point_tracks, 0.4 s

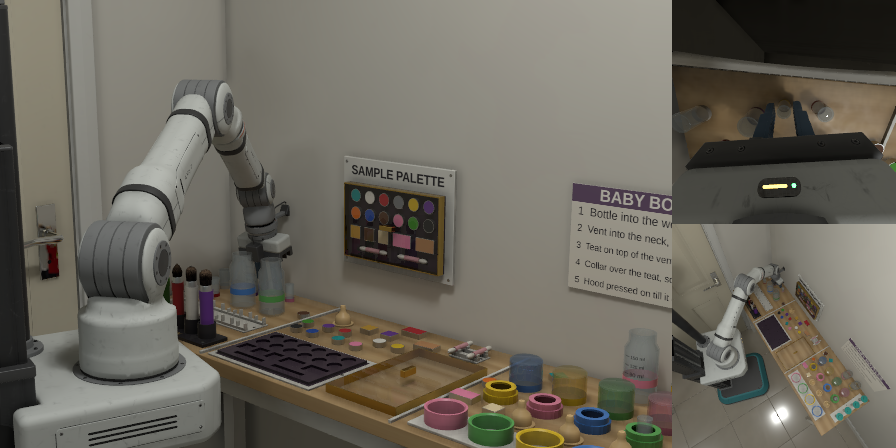R -141 134 2178, 12 92 37, 83 11 -55, 25. Base. Camera 613, 0 -98 -21
0: (262.0, 234.2, 2.133)
1: (261.9, 283.1, 2.190)
2: (278.5, 286.2, 2.166)
base: (0.000, 0.000, 0.000)

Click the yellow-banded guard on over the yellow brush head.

0: (262.1, 234.4, 2.134)
1: (264.7, 283.8, 2.187)
2: (275.7, 285.8, 2.170)
